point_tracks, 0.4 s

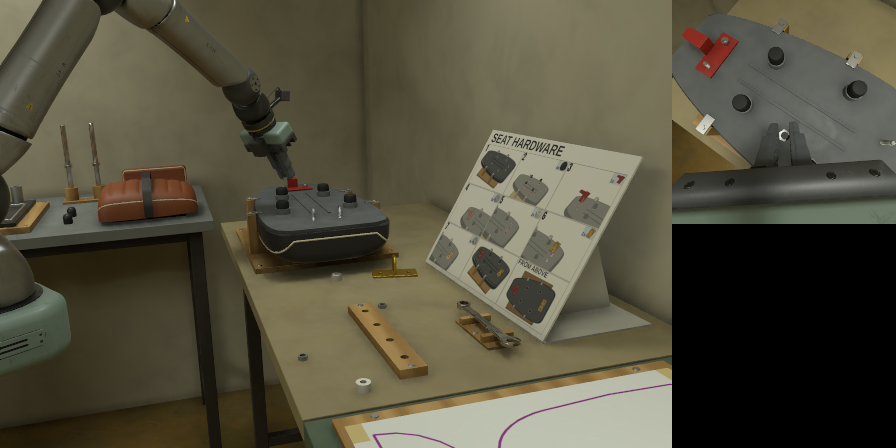R -110 -113 1439, 36 73 58, 80 8 -60, 12. Base. Camera 418, -4 -97 -25
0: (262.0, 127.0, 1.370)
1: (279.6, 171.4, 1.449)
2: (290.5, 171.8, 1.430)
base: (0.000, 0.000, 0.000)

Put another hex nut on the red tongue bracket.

0: (266.0, 124.0, 1.477)
1: (278.8, 164.8, 1.559)
2: (286.1, 165.0, 1.551)
